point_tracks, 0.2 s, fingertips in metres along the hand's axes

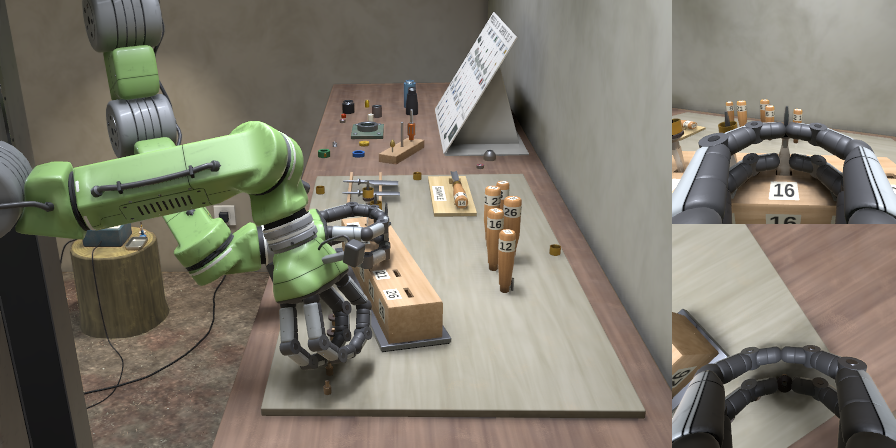R 8 160 927, 37 92 13, -55 33 -77, 0, tips 18 -9 130, 18 4 130, -18 15 130, -18 -14 131. L 75 8 1103, 98 -12 15, 18 35 -92, 0, tips 18 9 131, 18 -6 131, -18 -12 130, -18 14 130. Base. Camera 535, -3 -93 -38
0: (303.8, 265.7, 0.911)
1: (346.4, 354.5, 0.935)
2: (337.2, 362.3, 0.919)
3 thumb: (0.018, -0.009, 0.130)
4 index: (0.018, 0.004, 0.130)
5 middle: (-0.018, 0.015, 0.130)
6 ring: (-0.018, -0.014, 0.131)
10: (303.9, 238.9, 1.085)
11: (389.9, 231.2, 1.094)
12: (386.4, 226.1, 1.112)
13 thumb: (0.018, 0.009, 0.131)
14 index: (0.018, -0.006, 0.131)
15 middle: (-0.018, -0.012, 0.130)
16 ring: (-0.018, 0.014, 0.130)
base: (0.000, 0.000, 0.000)

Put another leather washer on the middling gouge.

0: (303.8, 265.6, 0.911)
1: (346.4, 354.4, 0.935)
2: (337.2, 362.2, 0.919)
3 thumb: (0.018, -0.007, 0.130)
4 index: (0.018, 0.002, 0.129)
5 middle: (-0.018, 0.012, 0.129)
6 ring: (-0.018, -0.011, 0.129)
10: (304.6, 243.9, 1.088)
11: (390.4, 236.2, 1.096)
12: (386.9, 231.0, 1.115)
13 thumb: (0.018, 0.006, 0.129)
14 index: (0.018, 0.000, 0.127)
15 middle: (-0.018, -0.006, 0.127)
16 ring: (-0.018, 0.006, 0.125)
